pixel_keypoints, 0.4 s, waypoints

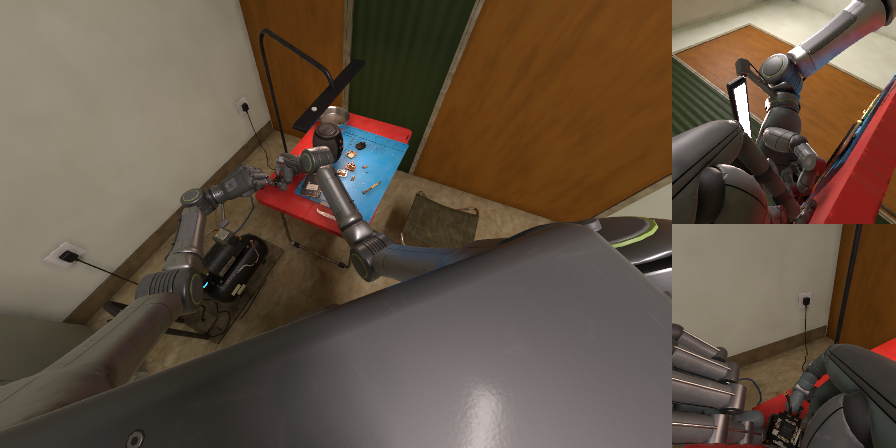R -218 -161 848, -53 57 63, -29 -82 49, 22, tips 20 28 128, 20 84 130, 8 51 86, -12 49 73, -25 46 67. L -242 -152 827, 60 -23 77, -64 45 63, 0, tips 10 -56 144, 23 -56 147, 7 -53 78, -12 -50 70, -26 -48 64. Camera 654, 0 -52 -85

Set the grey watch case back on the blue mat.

R455400500444442497441427503t500500500i500500500m500500502r500500503l500500502 L404442500432441504436434496t505504501i501494503m500500501r500500502l500500502
